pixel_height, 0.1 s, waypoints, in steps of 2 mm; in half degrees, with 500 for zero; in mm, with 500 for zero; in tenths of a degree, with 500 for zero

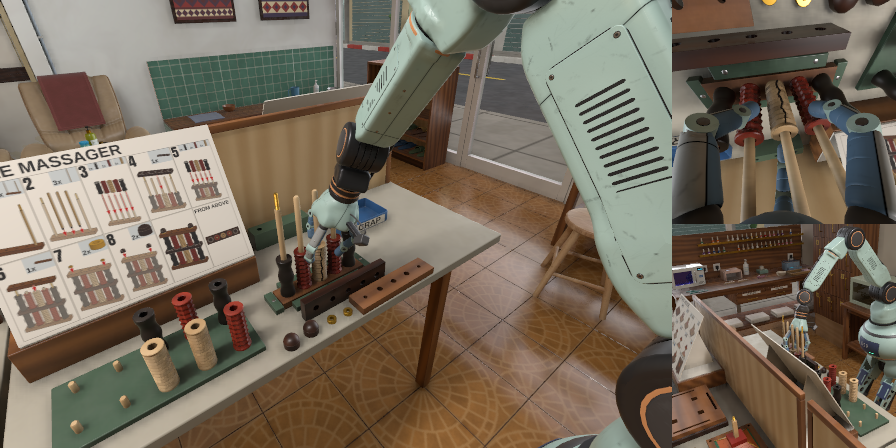R -42 429 601, -33 93 17, -95 -32 -7, 64, tips 0 -40 147, 35 20 147, -35 20 147. Base. Camera 1360, -1 53 85, 100 2 0

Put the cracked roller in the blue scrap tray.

R320249461500500500501t500500500i500500500m500500500 B500500500
